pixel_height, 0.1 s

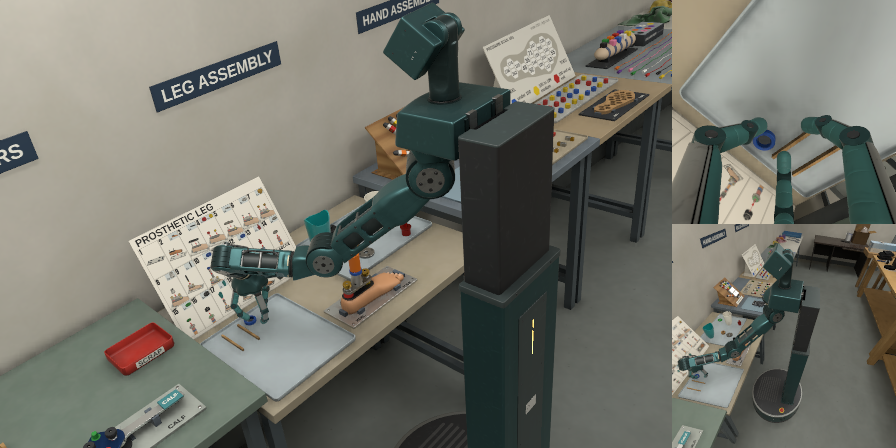R -369 1067 1397, 1 100 0, -43 0 -90, 47, tips 0 -31 152, 28 16 152, -27 16 153. Base. Camera 1119, -7 50 86, 99 14 0

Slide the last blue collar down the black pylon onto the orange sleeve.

R257313054500500500499t500500500i500500500m500500500 B533500500
